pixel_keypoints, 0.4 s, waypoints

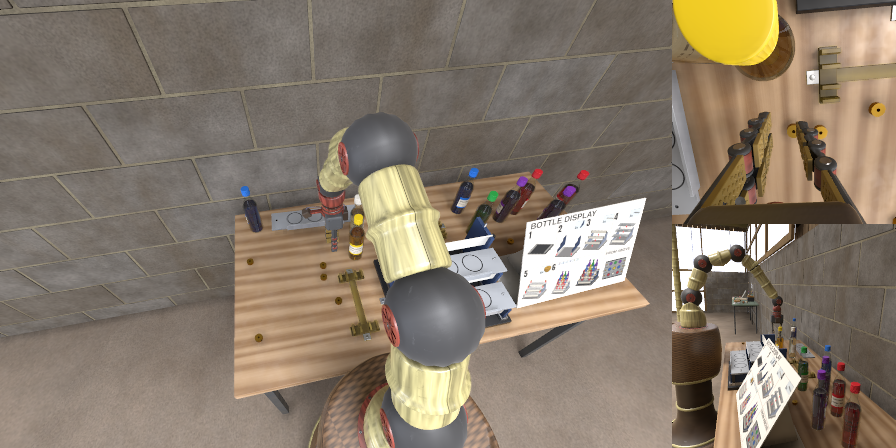R -9 65 1054, 1 64 76, 16 75 -64, 28. Base. Camera 1720, 0 -63 -77

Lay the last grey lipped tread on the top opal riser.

R479461628479486616480500619 B500500500
